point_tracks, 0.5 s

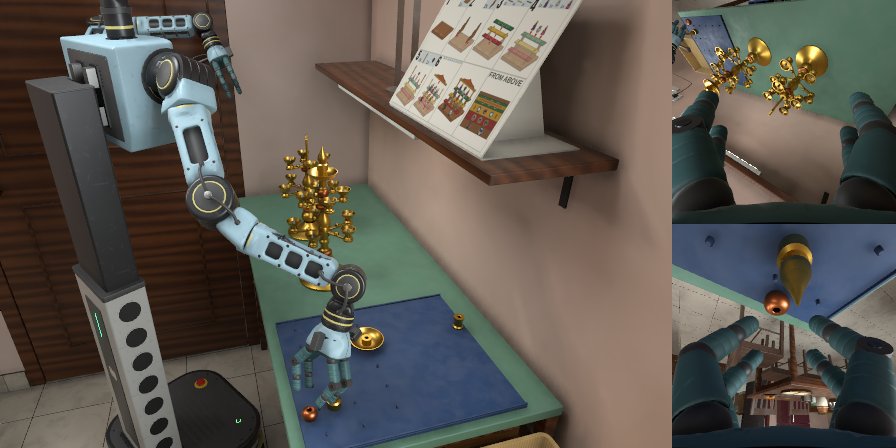R -41 322 912, -30 95 8, 75 29 -59, 43, tips 19 -30 131, 19 30 131, -19 30 131, -19 -30 131. L -346 -455 1559, 41 91 -2, -7 5 100, 112, tips 19 66 131, 19 -66 131, -19 -66 131, -19 66 131. Base. Camera 782, -1 -89 -45
0: (332.3, 331.8, 0.902)
1: (302.2, 381.7, 0.931)
2: (326.1, 398.0, 0.894)
3: (0.019, -0.030, 0.131)
4: (0.019, 0.030, 0.131)
5: (-0.019, 0.030, 0.131)
6: (-0.019, -0.030, 0.131)
10: (215.3, 52.2, 1.562)
11: (233.1, 91.6, 1.625)
12: (227.1, 77.9, 1.494)
13: (0.019, 0.066, 0.131)
14: (0.019, -0.066, 0.131)
15: (-0.019, -0.066, 0.131)
16: (-0.019, 0.066, 0.131)
base: (0.000, 0.000, 0.000)

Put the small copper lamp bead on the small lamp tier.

0: (324.6, 344.1, 0.912)
1: (294.9, 393.0, 0.941)
2: (318.5, 409.8, 0.903)
4: (0.019, 0.031, 0.131)
